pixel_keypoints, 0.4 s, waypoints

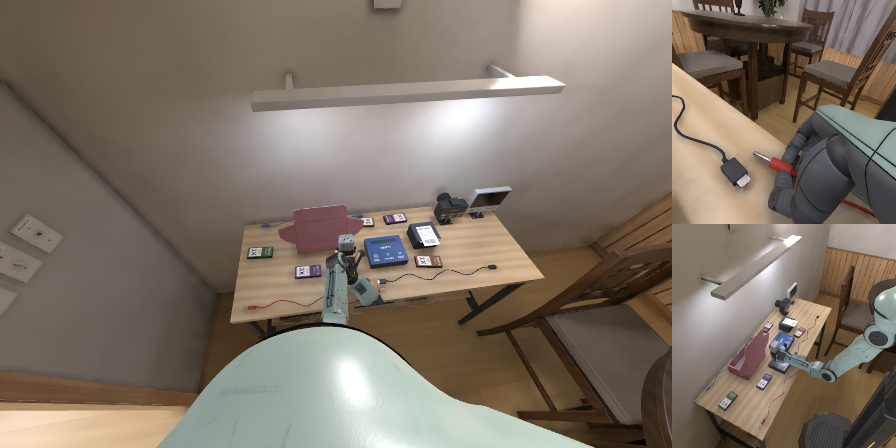R 173 305 981, 40 38 83, 51 67 -55, 2, tips 23 39 127, 25 69 129, 8 52 87, -14 48 77. Base. Camera 947, 0 -64 -77

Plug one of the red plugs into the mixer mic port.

R531597500538601497539603503t500503500i500496499m500500494r500500495 B500500500
